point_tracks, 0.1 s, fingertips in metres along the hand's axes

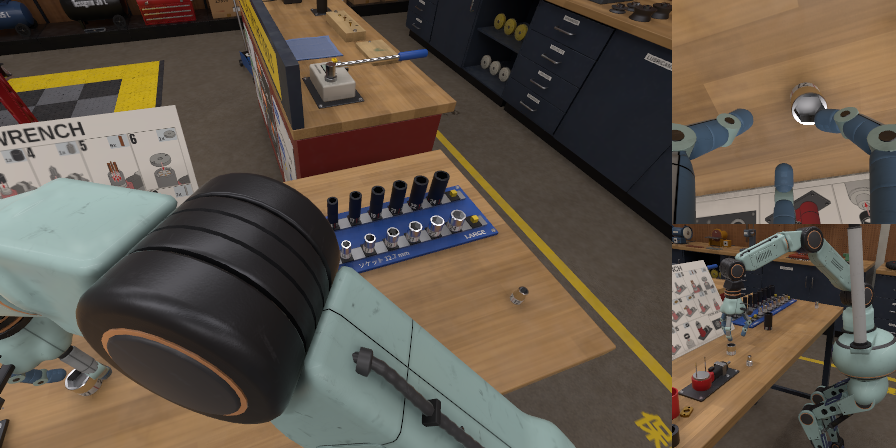R -381 206 488, 1 65 76, -89 -34 30, 59, tips 0 -38 146, 32 19 146, -33 19 147. Base. Camera 565, 0 -66 -75
0: (26.6, 326.5, 0.397)
1: (102.1, 371.1, 0.476)
2: (67.9, 346.7, 0.499)
3 thumb: (0.000, -0.038, 0.146)
4 index: (0.032, 0.019, 0.146)
5 middle: (-0.033, 0.019, 0.147)
base: (0.000, 0.000, 0.000)

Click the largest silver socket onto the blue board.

0: (6.7, 339.0, 0.392)
1: (85.8, 382.2, 0.471)
2: (51.7, 356.8, 0.495)
3 thumb: (0.000, -0.037, 0.146)
5 middle: (-0.032, 0.018, 0.147)
